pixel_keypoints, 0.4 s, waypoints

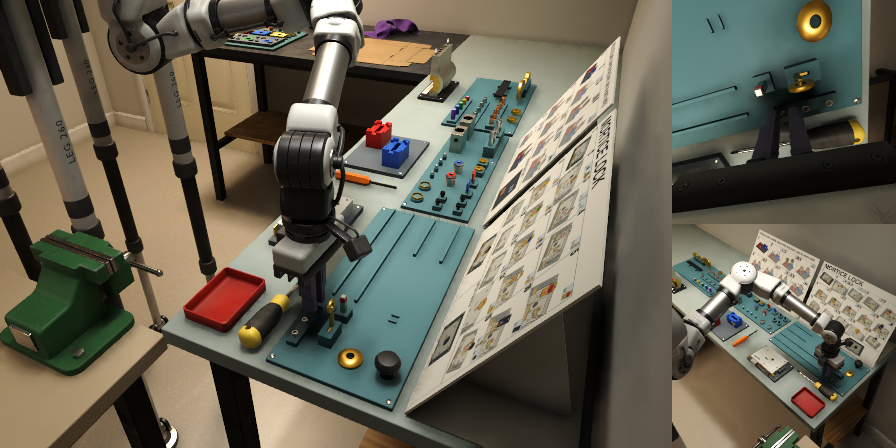R -32 108 729, 2 83 56, -48 50 -72, 13. Camera 529, -2 -83 -56

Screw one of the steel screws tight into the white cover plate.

R473514506480608499474621512
